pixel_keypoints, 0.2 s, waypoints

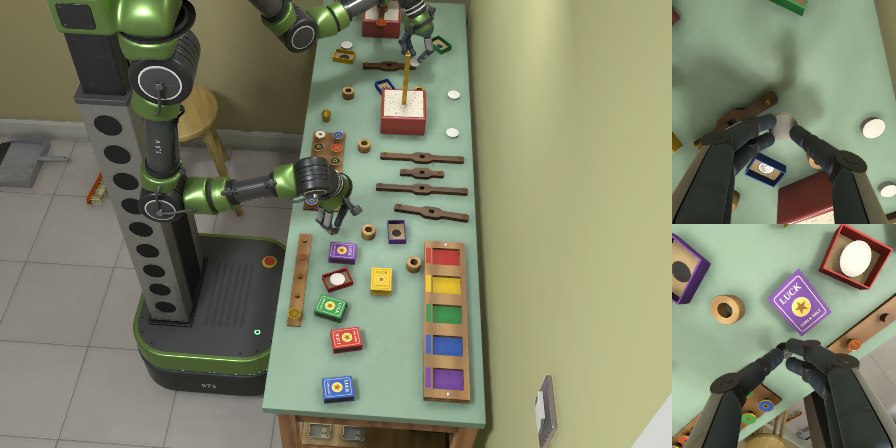R -2 0 1855, 0 64 77, -68 56 -47, 2, tips 0 -9 147, 12 11 147, -12 8 147. L 238 -500 2253, 1 63 78, 78 48 -40, 15, tips 0 15 146, 12 -17 147, -12 -17 147. Base. Camera 2259, 0 -63 -77

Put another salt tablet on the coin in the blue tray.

R531443501531489501529495502t500513494i500491496m500492497 L561217486560270487557265485t500489496i500508497m500508497 B500500500
